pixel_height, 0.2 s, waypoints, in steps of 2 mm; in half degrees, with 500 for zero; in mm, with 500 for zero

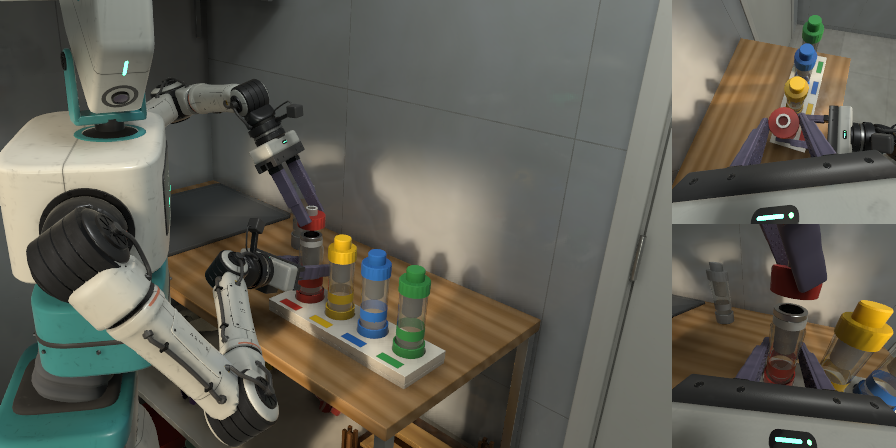R -25 601 1213, 58 31 75, 79 0 -61, 50. L -35 480 1206, 49 85 -20, -37 -1 -93, 56. Camera 1547, 1 38 92, 100 -4 0

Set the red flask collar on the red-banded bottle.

R313265473500500500488 L309216530500500500488
